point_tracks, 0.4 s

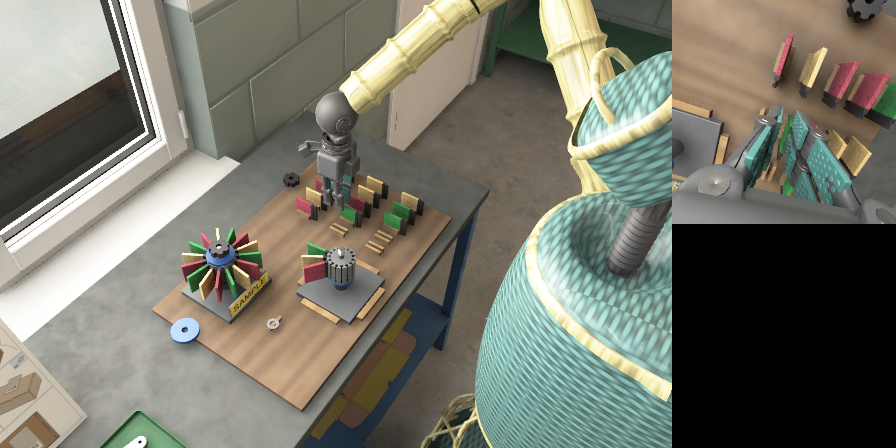R 3 -61 1371, 0 70 72, 52 -61 59, 15. Camera 1046, 0 -69 -73
0: (336.2, 155.6, 1.285)
1: (332.1, 200.9, 1.361)
2: (340.1, 192.0, 1.382)

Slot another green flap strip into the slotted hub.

0: (338.0, 154.9, 1.299)
1: (333.4, 199.5, 1.375)
2: (342.0, 190.9, 1.395)
